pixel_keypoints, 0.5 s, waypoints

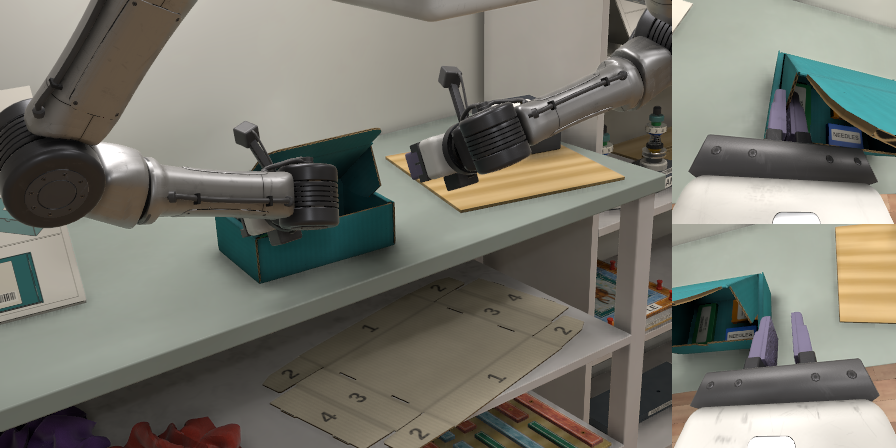R 124 -86 1430, -43 12 89, 85 -27 45, 20. L -109 -15 1370, -44 10 89, 85 -28 45, 2. Base. Camera 603, -5 -92 -39

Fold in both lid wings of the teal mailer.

R636297509569365496603323513 L454467500423479499412485501 B500500500
